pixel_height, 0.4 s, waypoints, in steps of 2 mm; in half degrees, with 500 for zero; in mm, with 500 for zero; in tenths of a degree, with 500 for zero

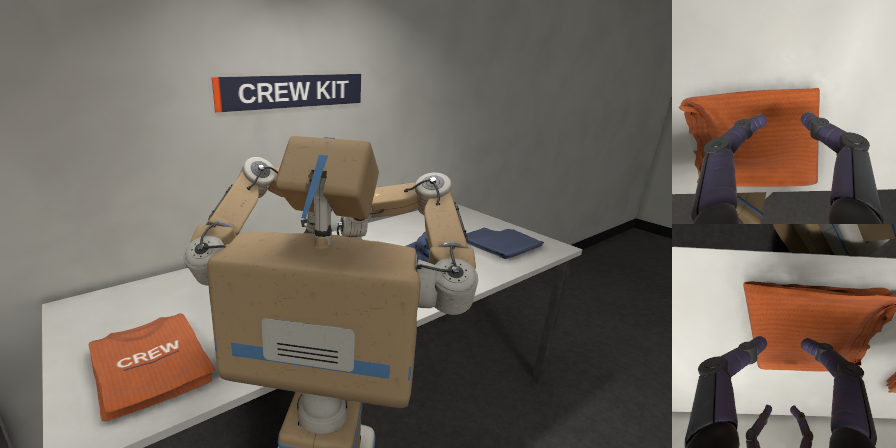R 26 672 1129, -11 98 18, -84 1 -55, 40, tips 0 -28 146, 0 28 147. L -82 672 1292, -11 98 17, 84 0 55, 40, tips 0 28 146, 0 -28 147. Base. Camera 1633, 0 37 93, 100 -1 0

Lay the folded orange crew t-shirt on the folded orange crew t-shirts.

R343288481500500500499t500499500i500501501 L311263481500500500501t500500500i500500500 B551452500
